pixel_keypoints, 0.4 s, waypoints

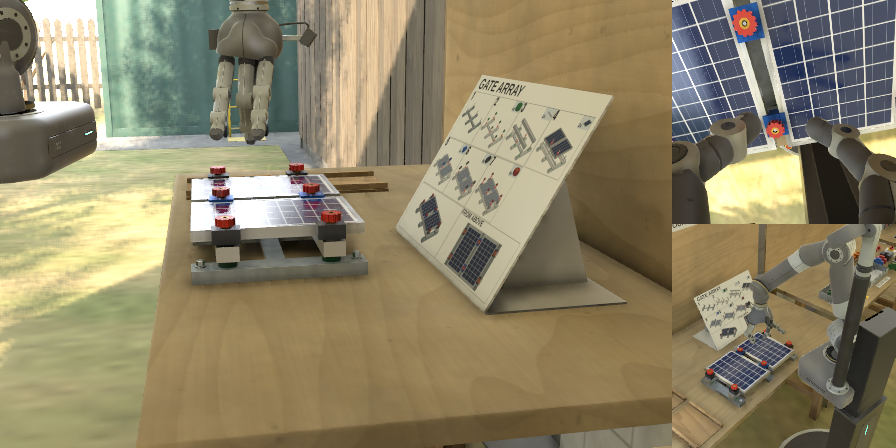R -130 -155 1240, 2 97 25, -10 25 -96, 39, tips 0 -32 176, 30 121 160, 0 30 178, -30 121 160. Base. Camera 348, -1 -97 -25

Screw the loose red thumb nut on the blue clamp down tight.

R400218489407332490399339486t500500499i500503498m500500500r500505496 B500500500
